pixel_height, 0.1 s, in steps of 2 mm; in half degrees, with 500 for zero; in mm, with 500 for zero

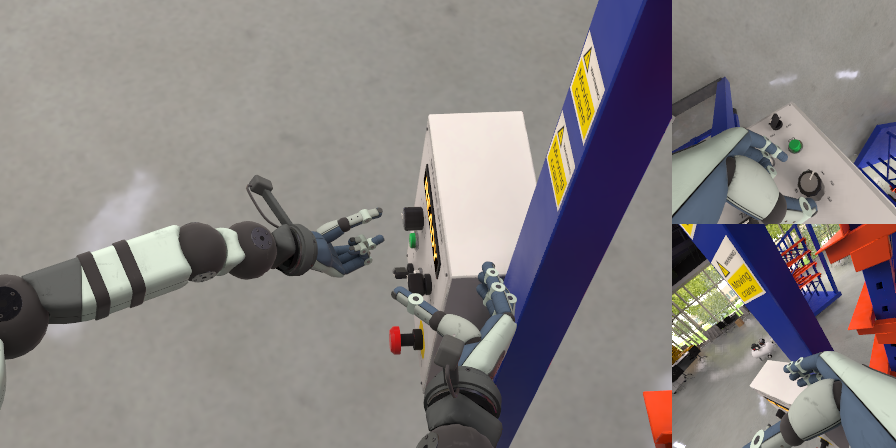R 119 834 448, -44 20 87, 88 27 39, 81, tips 13 -10 103, 18 89 104, 3 90 105, -11 90 102. L 72 1132 693, 89 -7 44, -9 -100 3, 33, tips 13 -8 104, 12 -71 105, 5 -37 62, -8 -34 56. Camera 2193, 2 85 53, 100 -2 0

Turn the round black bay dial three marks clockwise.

R445284680500500500500 L376226531500500500499t500499500i500501500m500500501r500500501
